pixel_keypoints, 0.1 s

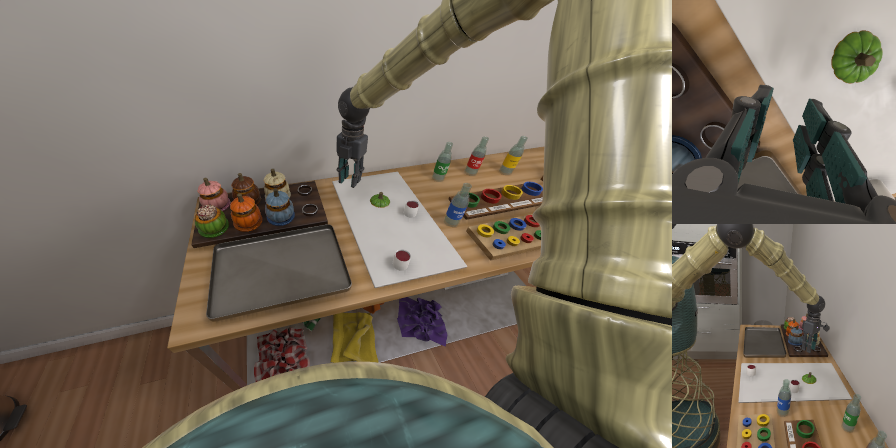R 46 -155 845, -1 71 71, 86 37 -36, 34. Base. Head -16 45. Camera 619, 0 -70 -71

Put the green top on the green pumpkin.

R531381524520426521534434522 B500500500
